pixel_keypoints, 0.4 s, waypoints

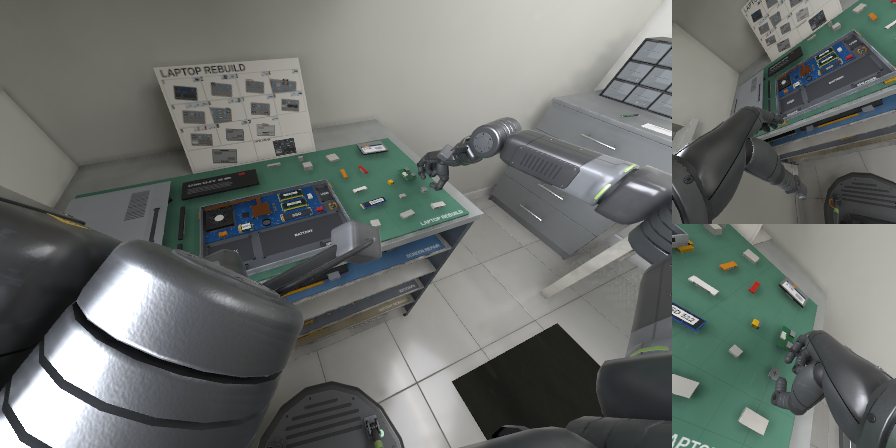R 275 -121 679, -3 66 75, -38 -70 61, 14, tips 17 27 107, 17 67 107, 6 43 74, -10 40 66, -21 39 60. L -109 110 282, -2 67 75, 60 61 -52, 96, tips 15 12 123, 21 -106 124, 4 -106 125, -13 -107 122, -28 -104 102. Base. Head -11 41. Camera 457, 2 -67 -75

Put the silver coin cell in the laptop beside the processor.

R600397533590455524582443532t500500499i500500500m500500500r500500500l500500500 L375550499433691499396579499 B500500500
